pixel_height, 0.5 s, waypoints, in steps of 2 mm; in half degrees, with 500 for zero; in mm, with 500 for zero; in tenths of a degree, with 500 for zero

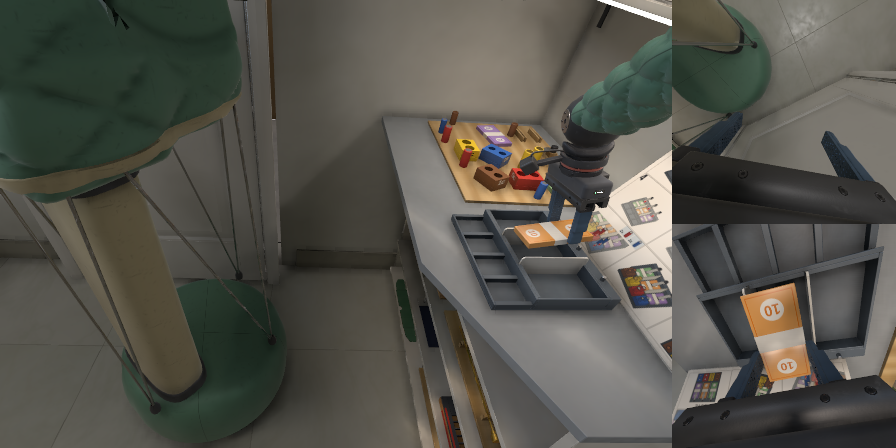R 468 432 525, 18 98 -13, -5 14 99, 59. L -625 650 909, 0 100 0, -77 0 63, 110. Base. Camera 1306, 5 65 75, 100 -7 0

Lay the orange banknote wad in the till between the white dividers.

R557235424500500499490 L109176328500500500500
